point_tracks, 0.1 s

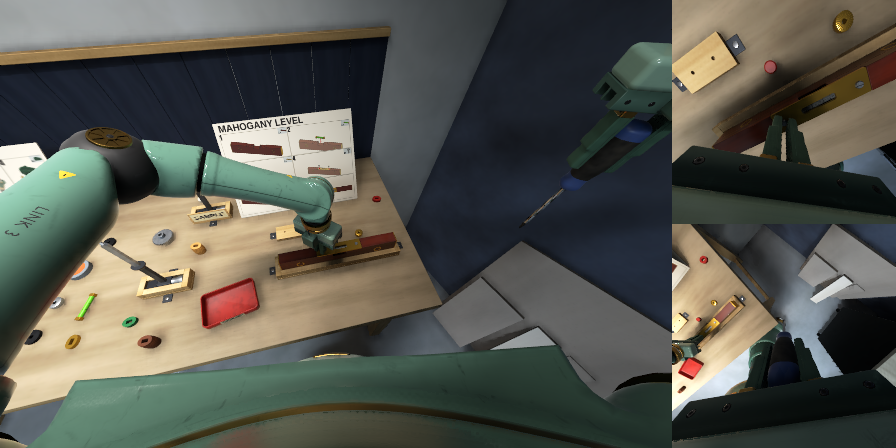R 353 -88 304, 2 58 82, 97 19 -16, 29. L -43 66 621, 1 57 82, 87 40 -29, 8. Base. Head -4 54. Camera 628, 0 -58 -81
0: (715.5, 52.4, 0.206)
1: (574.2, 155.9, 0.308)
2: (616.0, 161.0, 0.300)
10: (316.1, 222.0, 0.522)
11: (323.6, 249.1, 0.617)
12: (315.1, 244.8, 0.625)
base: (0.000, 0.000, 0.000)
head: (-0.063, 0.950)

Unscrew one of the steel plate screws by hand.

0: (715.9, 52.2, 0.206)
1: (586.7, 157.2, 0.306)
2: (603.6, 159.2, 0.303)
10: (316.4, 222.7, 0.523)
11: (323.3, 247.5, 0.621)
12: (316.1, 247.4, 0.621)
head: (-0.064, 0.949)
